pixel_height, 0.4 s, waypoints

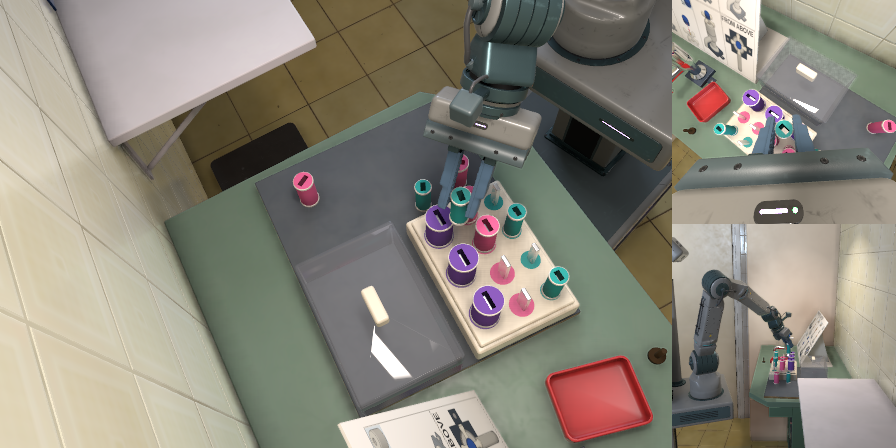R 54 679 327, -25 81 -53, -90 0 43, 23. Camera 874, -12 91 41, 99 13 0

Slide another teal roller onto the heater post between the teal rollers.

R532221178499487500477
